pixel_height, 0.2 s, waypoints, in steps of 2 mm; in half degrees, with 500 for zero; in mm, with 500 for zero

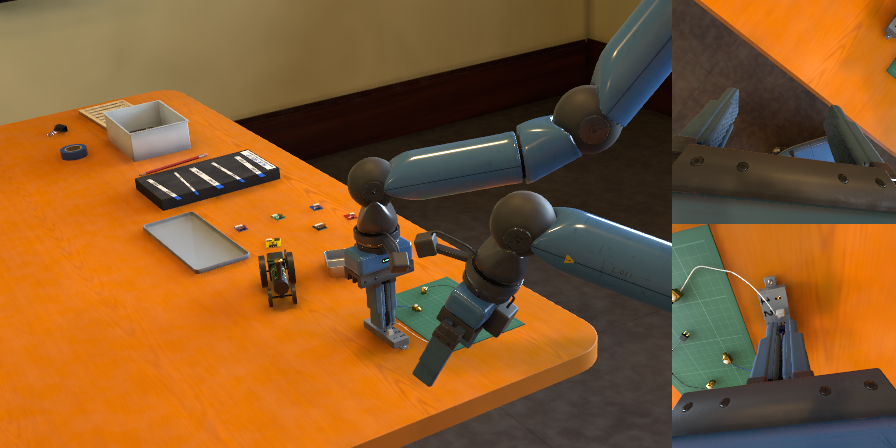R 8 828 1525, 0 100 0, -87 0 -50, 7. L 82 723 1226, -41 88 25, 54 1 84, 94. Camera 1602, -3 40 92, 100 8 0

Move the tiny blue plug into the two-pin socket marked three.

R382318386500500500493 L445352439
